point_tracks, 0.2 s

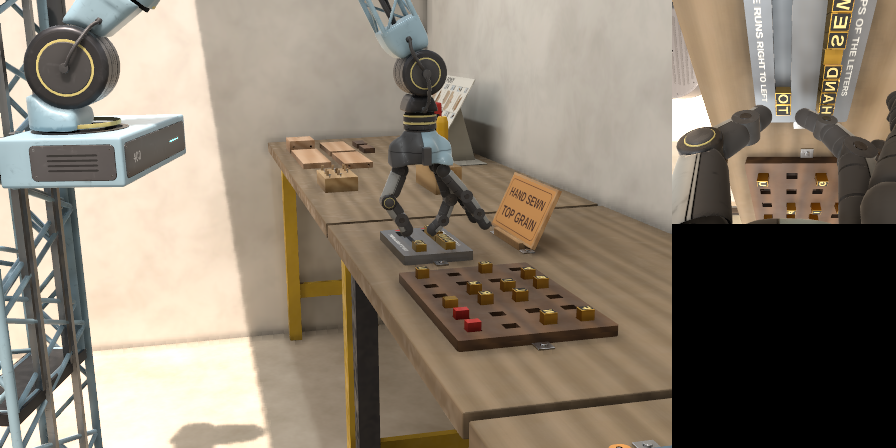R 156 1 1485, 3 97 23, 99 -5 10, 25, tips 0 -26 176, 30 111 167, 0 23 178, -30 114 166. Camera 402, -3 -97 -23
0: (418.9, 159.3, 1.456)
1: (407.1, 224.2, 1.482)
2: (431.1, 222.8, 1.487)
3: (0.000, -0.026, 0.176)
4: (0.030, 0.111, 0.167)
5: (0.000, 0.023, 0.178)
6: (-0.030, 0.114, 0.166)

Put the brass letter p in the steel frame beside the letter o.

0: (423.4, 157.5, 1.431)
1: (410.8, 222.6, 1.463)
2: (435.8, 223.1, 1.455)
4: (0.030, 0.122, 0.159)
5: (0.000, 0.024, 0.178)
6: (-0.030, 0.123, 0.158)
